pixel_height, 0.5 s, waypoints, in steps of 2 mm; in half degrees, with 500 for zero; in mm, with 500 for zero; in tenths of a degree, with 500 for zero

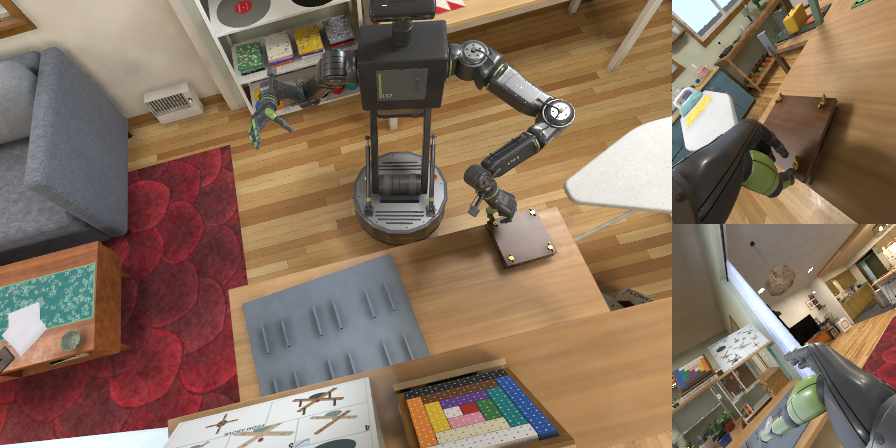R -337 1015 769, 56 8 -83, -77 -32 -55, 96, tips 15 -12 123, 21 106 124, 4 106 125, -13 107 122, -28 104 102. L 371 1296 559, 0 100 -1, -92 0 38, 8, tips 15 -31 124, 15 -64 125, 7 -43 74, -10 -40 66, -21 -39 59. Base. Camera 2226, -12 91 40, 99 14 0

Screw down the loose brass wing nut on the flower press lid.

R273134605 L495220456500515500498t500497499i500504499m500500500r500500500l500500500 B500500500
